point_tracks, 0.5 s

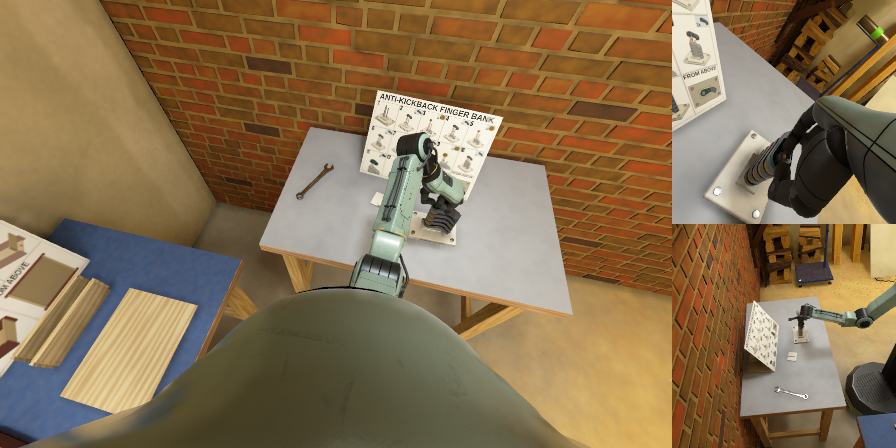R 316 -56 899, 0 54 84, 98 18 -11, 9, tips 23 37 128, 23 75 131, 8 54 76, -13 51 67. Base. Camera 1709, 0 -53 -85
0: (449.2, 179.5, 0.797)
1: (431.5, 204.2, 0.900)
2: (440.9, 205.9, 0.897)
3: (0.023, 0.037, 0.128)
4: (0.023, 0.075, 0.131)
5: (0.008, 0.054, 0.076)
6: (-0.013, 0.051, 0.067)
base: (0.000, 0.000, 0.000)

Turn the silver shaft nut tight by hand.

0: (450.1, 179.4, 0.797)
1: (433.6, 206.8, 0.895)
2: (440.4, 202.8, 0.903)
4: (0.023, 0.076, 0.131)
5: (0.008, 0.053, 0.077)
6: (-0.013, 0.051, 0.068)
